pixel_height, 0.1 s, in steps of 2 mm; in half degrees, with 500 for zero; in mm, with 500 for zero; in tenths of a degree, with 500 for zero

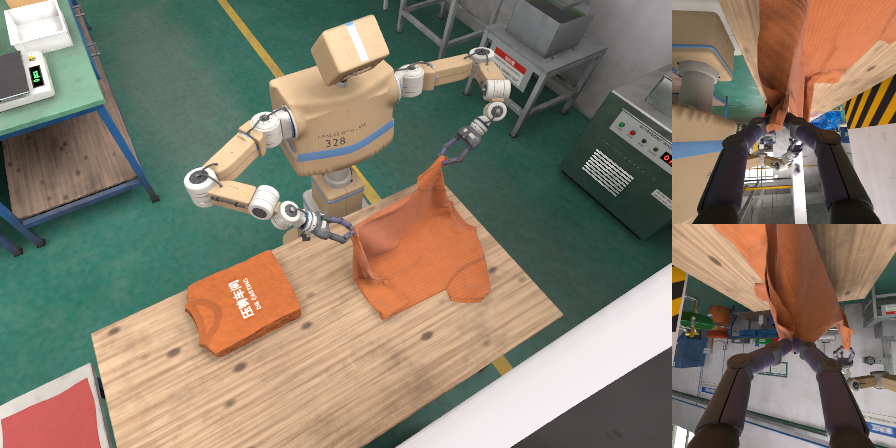R 61 1065 672, 83 55 10, -12 0 99, 0, tips 0 2 142, 0 11 150. L 409 1087 999, -66 62 -43, 54 -1 -84, 0, tips 0 4 147, 0 -11 147. Base. Camera 2178, 1 83 55, 100 -1 0

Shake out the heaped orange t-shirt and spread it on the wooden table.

R350232555500499501500t500526481i500448456 L443161545t500464473i500548462 B500500500
